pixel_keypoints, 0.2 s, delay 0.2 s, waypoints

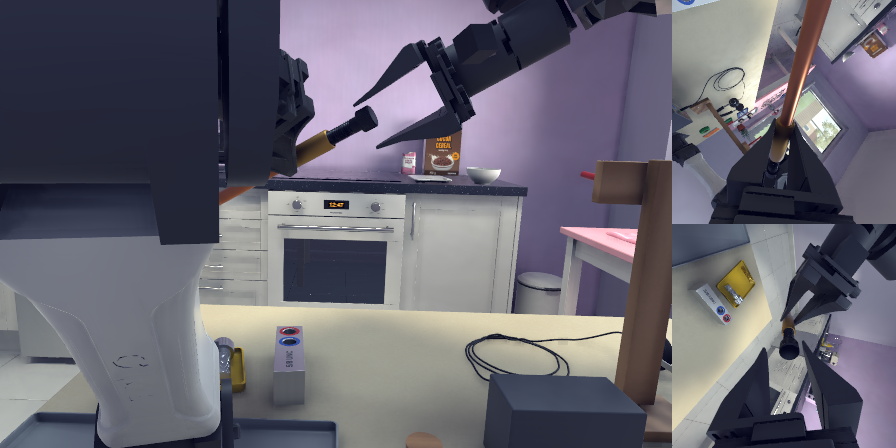R 41 -106 474, -84 40 38, -49 -85 -19, 46. L -56 -70 514, 65 30 70, -14 -86 50, 21. Camera 288, 3 -98 -19

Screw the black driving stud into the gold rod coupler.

R653255504554365542529325463 L357331498447389494451421504
